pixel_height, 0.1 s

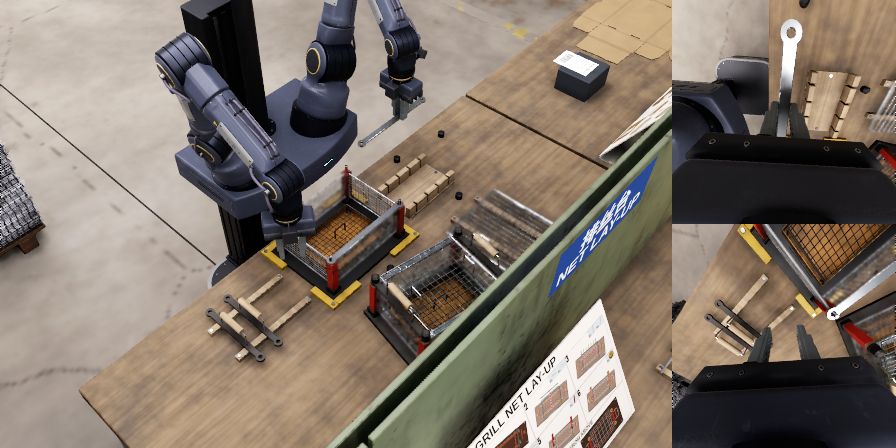R -144 1248 1031, 0 100 0, 99 0 13, 36. L 126 1260 1517, 1 100 1, 71 0 -71, 16. Base. Camera 1430, -3 75 66, 100 4 0

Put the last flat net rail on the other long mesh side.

R273260182500481501500 L386120179499500501484 B500500500
